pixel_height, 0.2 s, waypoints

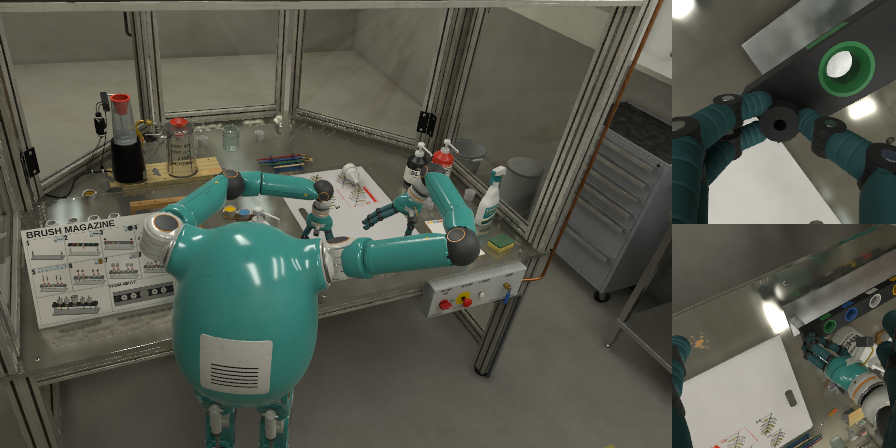R 263 991 1368, -41 91 6, -90 -39 -17, 126, tips 0 -75 146, 12 74 147, -12 74 147. L 61 1206 1526, 0 100 0, -98 0 18, 16, tips 0 16 145, 12 -16 146, -12 -18 146. Base. Camera 1334, 6 58 81, 99 -11 0

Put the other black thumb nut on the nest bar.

R386229343t500500500i500500500m500500500 L316247127500544500485t500484493i500511496m500511496 B500500500
